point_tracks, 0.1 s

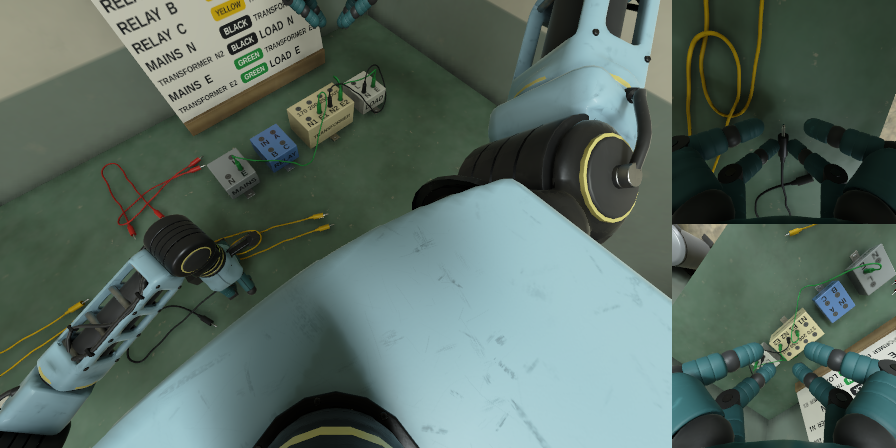R -8 -332 421, 1 38 93, -100 -4 2, 33, tips 19 -24 109, 19 24 109, -19 17 131, -19 -17 131. L -219 116 559, -1 39 92, 61 73 -30, 32, tips 19 24 109, 19 -24 109, -19 -12 130, -19 11 130. Base. Head -40 68. Camera 595, 0 -38 -93
0: (327.8, -83.7, 0.310)
1: (345.9, 24.6, 0.421)
2: (314.4, 23.9, 0.422)
3: (0.019, -0.024, 0.109)
4: (0.019, 0.024, 0.109)
5: (-0.019, 0.017, 0.131)
6: (-0.019, -0.017, 0.131)
10: (212.0, 261.9, 0.449)
11: (241.9, 284.7, 0.551)
12: (230.3, 266.1, 0.567)
13: (0.019, 0.024, 0.109)
14: (0.019, -0.024, 0.109)
15: (-0.019, -0.012, 0.130)
16: (-0.019, 0.011, 0.130)
base: (0.000, 0.000, 0.000)
head: (-0.700, 1.180)

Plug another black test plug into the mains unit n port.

0: (327.8, -83.8, 0.310)
1: (345.9, 24.7, 0.420)
2: (314.4, 24.0, 0.421)
6: (-0.019, -0.016, 0.130)
10: (217.5, 263.8, 0.465)
11: (246.4, 284.9, 0.568)
12: (234.4, 267.3, 0.584)
15: (-0.019, -0.005, 0.127)
16: (-0.019, 0.002, 0.126)
